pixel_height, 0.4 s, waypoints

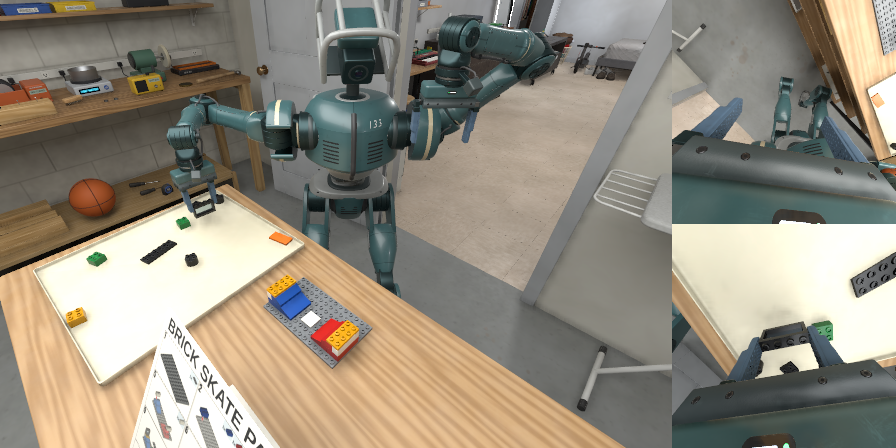R -406 552 841, 0 100 0, -74 0 -67, 63. L 240 305 742, 0 100 0, -100 0 0, 110. Base. Camera 626, 0 60 80, 100 0 0

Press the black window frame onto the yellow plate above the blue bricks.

R222217100501496500490 L439136321 B500500500
